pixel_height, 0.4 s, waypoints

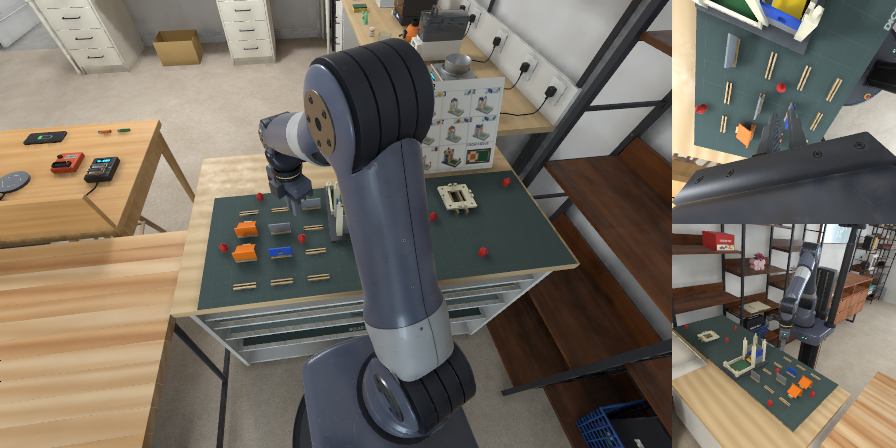R -106 574 479, 0 100 0, 70 -1 -72, 13. Base. Camera 747, 0 80 60, 100 0 0

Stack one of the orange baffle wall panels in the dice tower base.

R257226140500564500500 B500500500
